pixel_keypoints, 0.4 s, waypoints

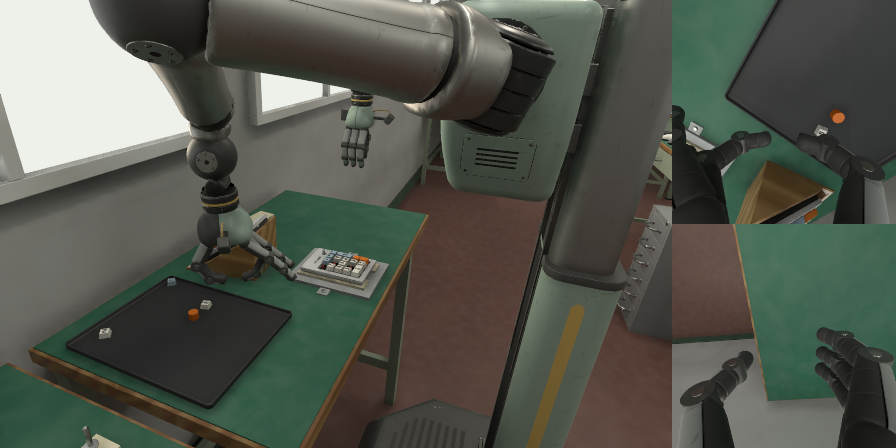R 67 -195 1174, -2 91 41, -38 38 -84, 72, tips 0 -45 145, 23 44 147, 0 44 147, -23 44 147. L -183 105 734, 5 91 42, -99 11 -13, 25, tips 0 22 129, 23 -102 129, 0 -20 131, -23 -102 130. Base. Camera 479, 3 -91 -41

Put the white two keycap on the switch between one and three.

R524336500t500500500i500500500m500500499r500501501 L326515443331614440351597470t500500501i500500500m500501500r500499499 B500500500
